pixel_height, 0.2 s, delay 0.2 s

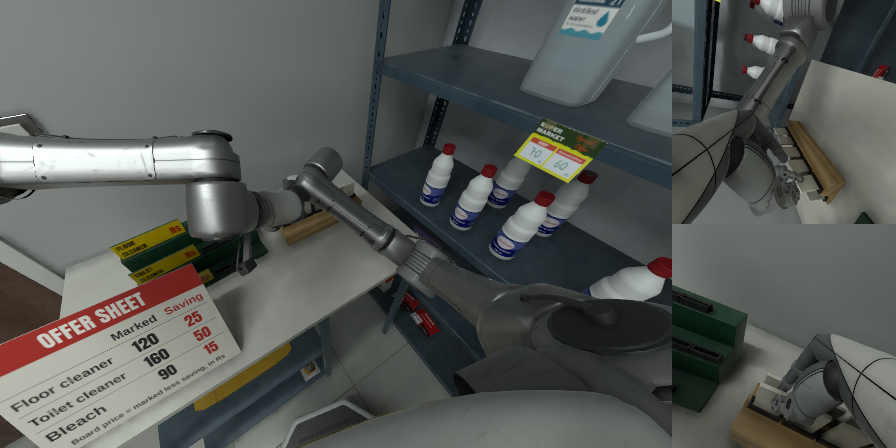R -145 534 563, -22 97 -14, -55 0 84, 0, tips 17 42 134, 18 57 135, 7 47 77, -11 44 69. L -126 410 386, -32 80 51, -87 -3 -50, 20, tips 14 -25 134, 17 -76 136, 7 -47 81, -11 -43 71. Base. Camera 657, 0 73 68, 100 0 0

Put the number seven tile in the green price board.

R288203150501489502500t505536481i507465479m500500495r500500495 L281221247500500500499t500500500i500500500m500500500r500500500 B500500500
